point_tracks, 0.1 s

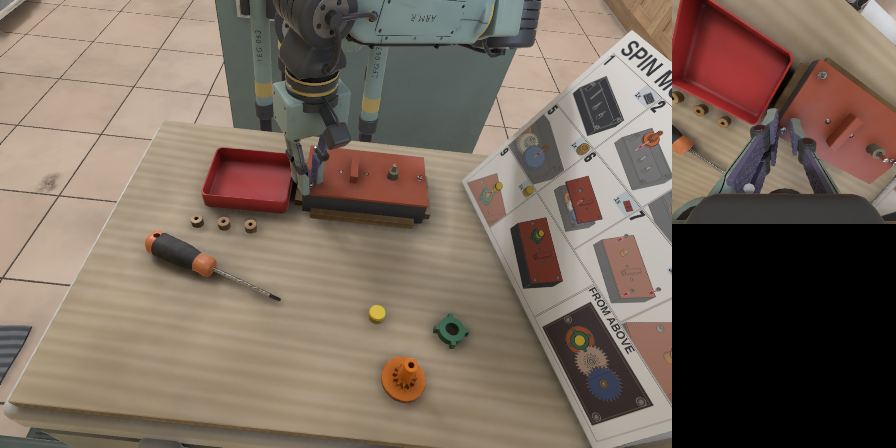R -40 -73 618, -7 63 77, 89 -31 34, 14. Base. Camera 516, 7 -63 -78
0: (310.2, 105.0, 0.525)
1: (297.3, 176.6, 0.613)
2: (318.2, 170.5, 0.624)
base: (0.000, 0.000, 0.000)

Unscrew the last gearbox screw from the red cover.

0: (312.6, 104.9, 0.526)
1: (298.6, 172.2, 0.619)
2: (321.4, 174.5, 0.619)
